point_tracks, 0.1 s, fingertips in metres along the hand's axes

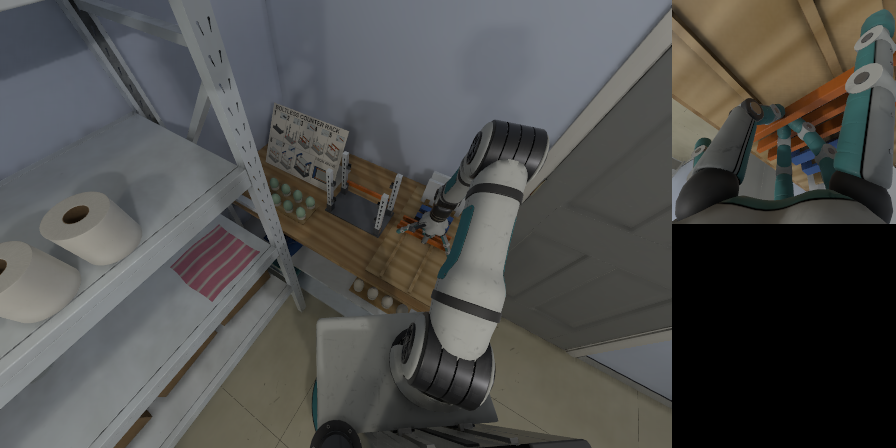R 365 58 1045, 0 57 82, 54 -69 48, 6, tips 0 -11 145, 105 -34 136, 6 9 146, -6 9 146, -106 -34 135. Base. Camera 952, 0 -57 -82
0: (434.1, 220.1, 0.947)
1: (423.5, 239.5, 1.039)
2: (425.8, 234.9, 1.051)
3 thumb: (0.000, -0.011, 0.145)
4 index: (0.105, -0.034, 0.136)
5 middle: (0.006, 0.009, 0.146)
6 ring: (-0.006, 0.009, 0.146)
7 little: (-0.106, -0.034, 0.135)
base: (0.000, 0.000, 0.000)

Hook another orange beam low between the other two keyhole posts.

0: (437.5, 213.1, 0.913)
1: (426.5, 233.2, 1.006)
2: (428.3, 229.7, 1.016)
3 thumb: (0.000, 0.008, 0.132)
4 index: (0.100, -0.032, 0.140)
5 middle: (-0.004, -0.006, 0.134)
6 ring: (0.005, -0.008, 0.133)
7 little: (-0.100, -0.032, 0.139)
